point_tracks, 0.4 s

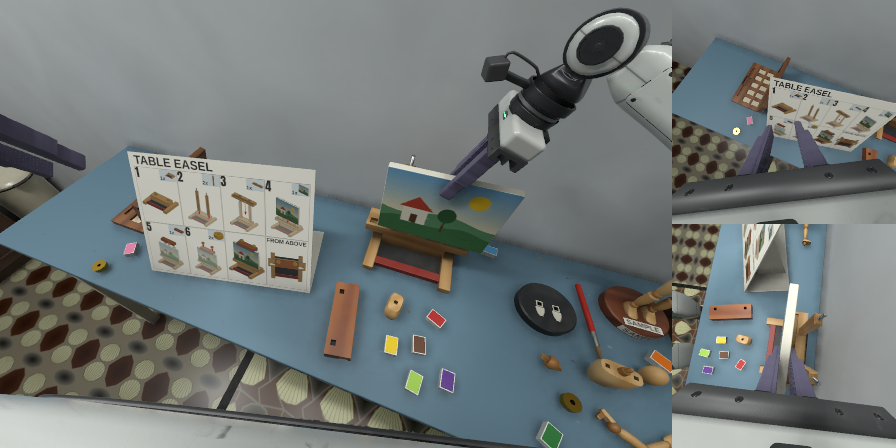R 216 -69 495, -32 50 80, 35 -73 59, 15. L -416 -90 389, 4 18 98, 98 -22 0, 40. Base. Camera 607, 0 -63 -78
0: (500.3, 139.1, 0.399)
1: (447.1, 193.1, 0.485)
2: (448.9, 181.1, 0.506)
10: (-68.8, 115.5, 0.271)
11: (76.5, 158.3, 0.389)
12: (37.5, 167.1, 0.389)
base: (0.000, 0.000, 0.000)

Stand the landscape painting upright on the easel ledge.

0: (480.0, 139.2, 0.439)
1: (434.3, 186.2, 0.530)
2: (435.5, 180.0, 0.542)
10: (-69.1, 115.6, 0.271)
11: (76.4, 158.4, 0.389)
12: (37.4, 167.2, 0.389)
